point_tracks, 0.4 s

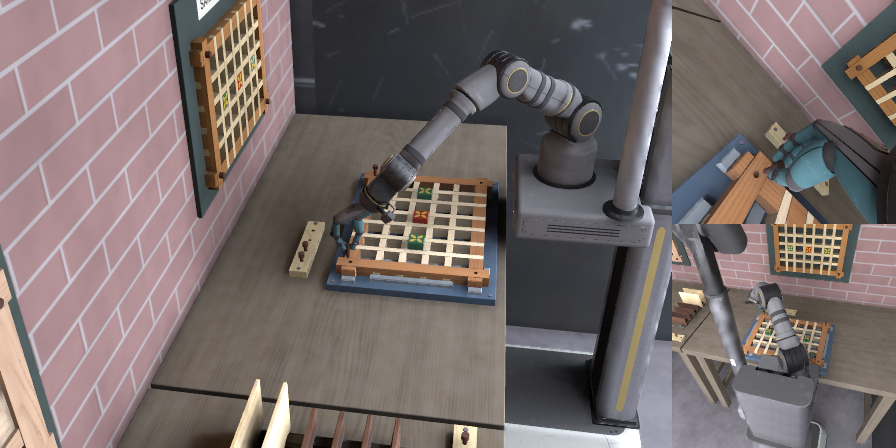R 27 48 1790, 2 84 54, -98 -9 16, 8, tips 12 29 104, 18 49 105, 3 50 105. Base. Camera 1072, -2 -84 -54
0: (346.6, 198.4, 1.725)
1: (353.2, 244.7, 1.788)
2: (340.9, 243.6, 1.792)
3: (0.012, 0.029, 0.104)
4: (0.018, 0.049, 0.105)
5: (0.003, 0.050, 0.105)
base: (0.000, 0.000, 0.000)

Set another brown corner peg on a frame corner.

0: (348.9, 200.5, 1.720)
1: (353.7, 246.7, 1.784)
2: (344.9, 245.9, 1.787)
3: (0.012, 0.034, 0.103)
4: (0.017, 0.046, 0.104)
5: (0.004, 0.048, 0.104)
